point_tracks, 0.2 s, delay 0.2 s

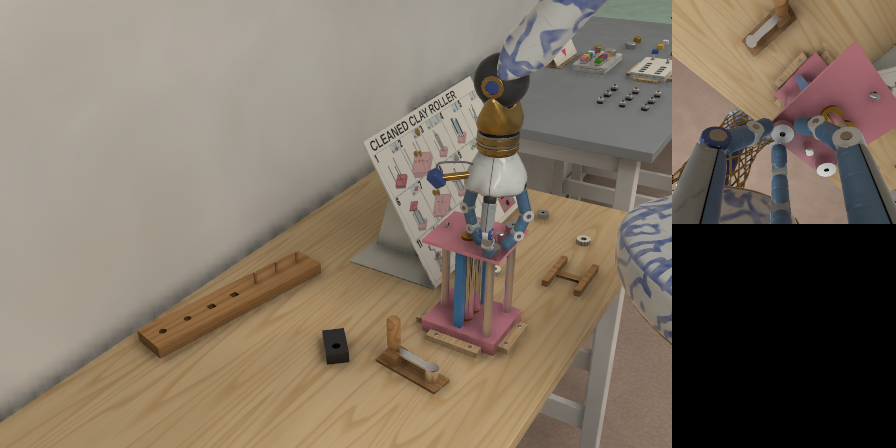R 236 26 1135, 5 88 47, 36 -46 81, 27, tips 0 -22 147, 19 10 147, -21 5 146. Base. Camera 785, -5 -87 -48
0: (495.2, 167.5, 1.078)
1: (487.7, 247.4, 1.116)
2: (493.8, 232.6, 1.154)
3: (0.000, -0.022, 0.147)
4: (0.019, 0.010, 0.147)
5: (-0.021, 0.005, 0.146)
base: (0.000, 0.000, 0.000)

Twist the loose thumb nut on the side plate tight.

0: (494.4, 169.7, 1.079)
1: (501.2, 248.7, 1.117)
2: (479.4, 235.0, 1.155)
4: (0.020, 0.012, 0.146)
5: (-0.020, 0.012, 0.147)
